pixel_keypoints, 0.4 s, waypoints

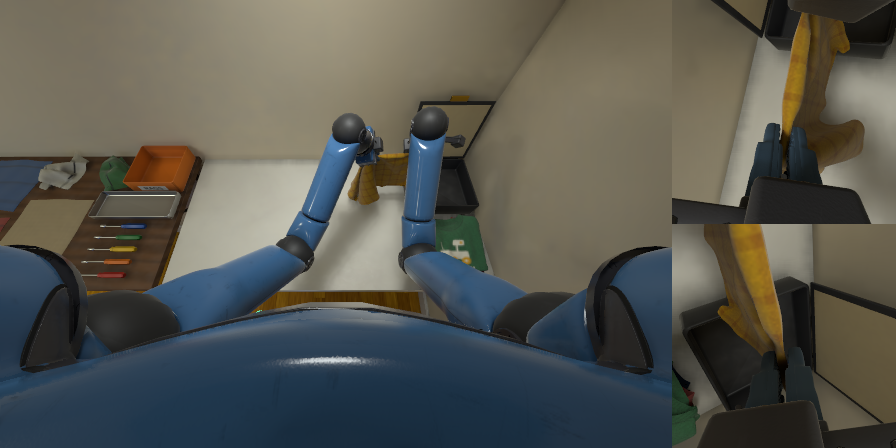R 256 -223 715, 22 -2 98, -6 -100 0, 9. L 122 -215 711, 42 -2 91, 6 100 0, 9. Base. Head 0 63. Camera 796, 0 -45 -89

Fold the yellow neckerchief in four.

R562380466560398472558389471 L505405441520415452517405451 B500500500
